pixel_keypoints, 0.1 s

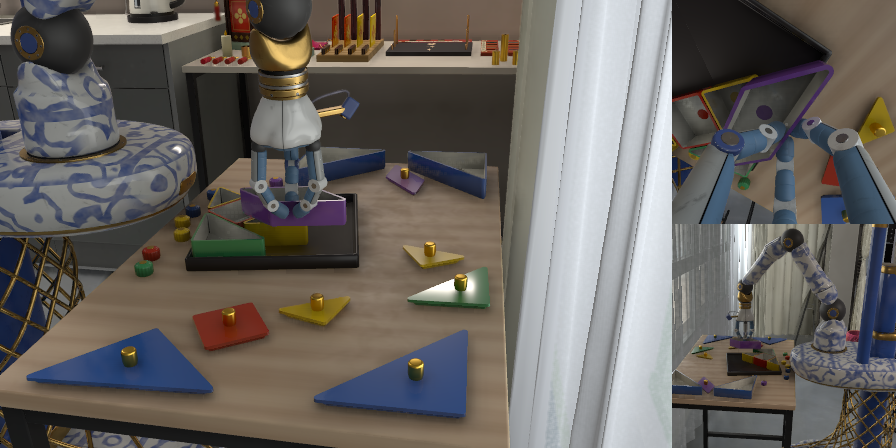R -59 -26 866, 2 88 47, -2 47 -88, 5, tips 0 -6 146, 10 7 147, -10 7 147. Base. Camera 409, -3 -92 -40

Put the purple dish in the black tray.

R451345505456471501454481506t500516490i490488492m510488492 B500500500
